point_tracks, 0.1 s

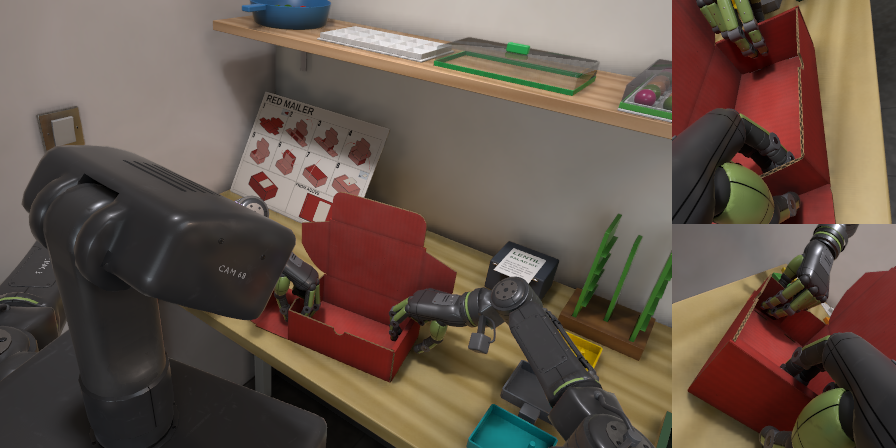R 133 213 990, -32 71 63, -81 -55 21, 31, tips 15 24 124, 24 70 126, 7 70 125, -10 39 66, -21 39 59. L -80 182 1048, -9 93 35, -99 -12 8, 6, tips 11 -35 124, 23 -55 125, 6 -57 126, -11 -43 56, -22 -42 51. Base. Camera 715, 6 -86 -50
0: (435.6, 298.2, 0.914)
1: (419.0, 347.0, 0.984)
2: (395.6, 330.6, 0.995)
3: (0.015, 0.024, 0.124)
4: (0.024, 0.070, 0.126)
5: (0.007, 0.070, 0.125)
6: (-0.010, 0.039, 0.066)
7: (-0.021, 0.039, 0.059)
10: (297.9, 260.5, 1.006)
11: (287.5, 315.6, 1.049)
12: (300.6, 317.4, 1.047)
13: (0.011, -0.035, 0.124)
14: (0.023, -0.055, 0.125)
15: (0.006, -0.057, 0.126)
16: (-0.011, -0.043, 0.056)
17: (-0.022, -0.042, 0.051)
base: (0.000, 0.000, 0.000)

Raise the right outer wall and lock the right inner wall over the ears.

0: (434.3, 299.2, 0.918)
1: (418.1, 349.2, 0.986)
2: (394.6, 332.9, 0.997)
6: (-0.010, 0.039, 0.068)
10: (298.3, 261.4, 1.008)
11: (276.4, 315.0, 1.051)
12: (311.1, 320.2, 1.046)
13: (0.014, -0.008, 0.124)
14: (0.023, -0.081, 0.126)
15: (0.006, -0.083, 0.126)
16: (-0.010, -0.041, 0.062)
17: (-0.021, -0.040, 0.057)
base: (0.000, 0.000, -0.001)
